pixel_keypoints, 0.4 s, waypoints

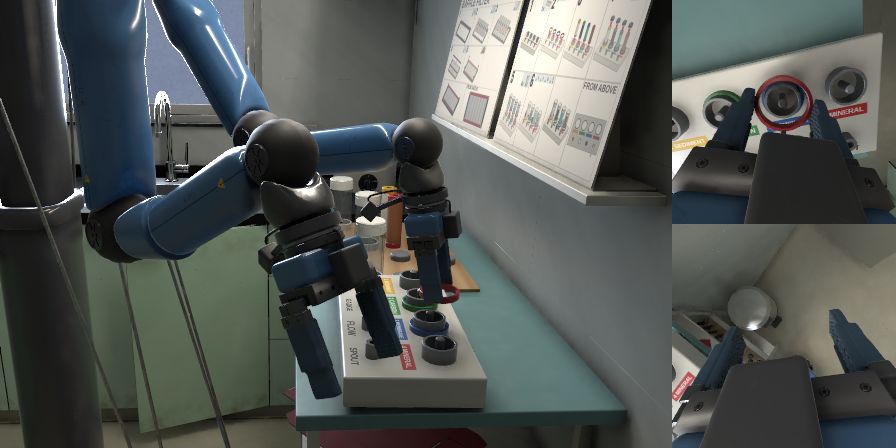R 22 140 611, 35 94 -3, -63 21 -75, 94. L 158 96 947, 17 96 21, -37 26 -89, 61. Base. Camera 486, 2 -96 -28

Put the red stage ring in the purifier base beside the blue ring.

R480539500 L592506427590641427614615418 B500499500
